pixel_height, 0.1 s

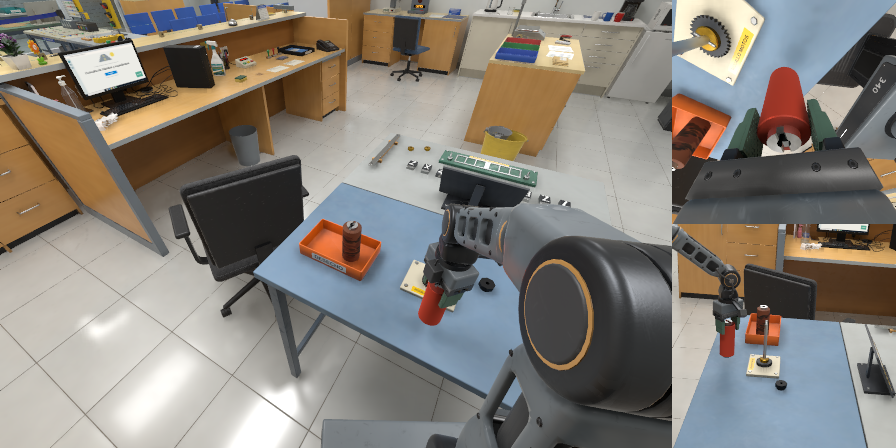R 226 528 369, 0 100 0, 29 0 -96, 54. Base. Camera 694, 0 67 74, 100 0 0

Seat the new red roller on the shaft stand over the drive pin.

R446273219500486500490
